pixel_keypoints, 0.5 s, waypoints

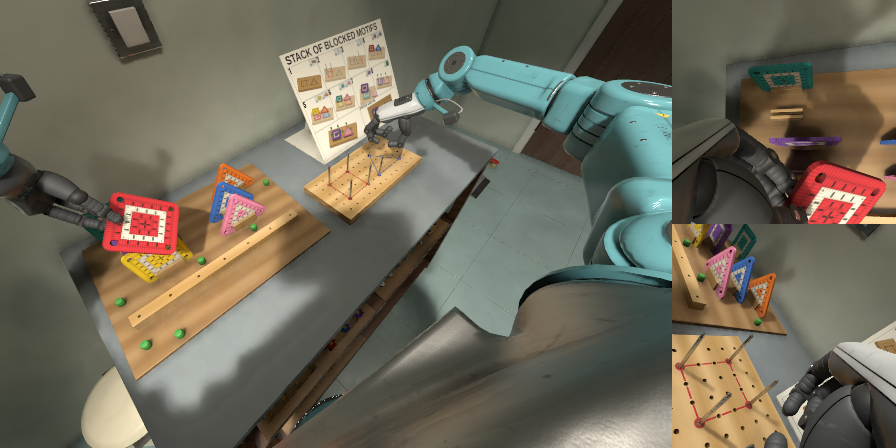R 119 -200 665, -12 59 80, -97 -24 3, 9, tips 18 30 107, 18 64 107, 7 43 74. L -360 -8 418, 65 43 62, 75 -27 -60, 0, tips 15 -39 124, 23 -54 125, 7 -53 125. Base. Head -33 52. Camera 525, 0 -61 -79

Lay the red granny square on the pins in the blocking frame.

R560314500552385500538380501t500500500i500500500m500500500 L207550541313534507314544511t501483494i498508497m499510494
